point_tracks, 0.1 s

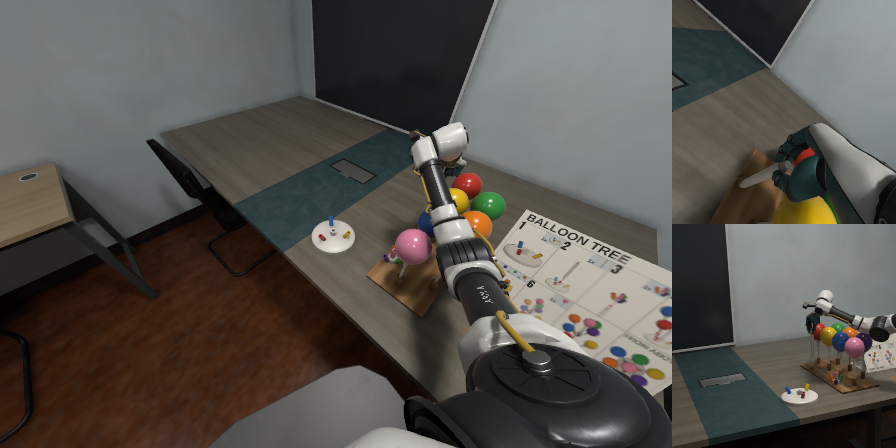R 348 -147 768, 2 66 75, 66 -57 49, 9, tips 17 36 123, 24 61 125, 6 60 125, -10 41 57, -22 41 51. Base. Camera 675, 2 -70 -72
0: (449.4, 148.1, 0.678)
1: (434.7, 182.1, 0.761)
2: (438.5, 178.0, 0.775)
3: (0.017, 0.036, 0.123)
4: (0.024, 0.061, 0.125)
5: (0.006, 0.060, 0.125)
6: (-0.010, 0.041, 0.057)
7: (-0.022, 0.041, 0.051)
base: (0.000, 0.000, 0.000)

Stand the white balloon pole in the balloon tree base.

0: (441.6, 147.0, 0.663)
1: (428.5, 181.5, 0.746)
2: (430.6, 178.5, 0.757)
3: (0.018, 0.058, 0.114)
4: (0.022, 0.050, 0.121)
5: (0.006, 0.049, 0.119)
6: (-0.010, 0.042, 0.056)
7: (-0.021, 0.041, 0.051)
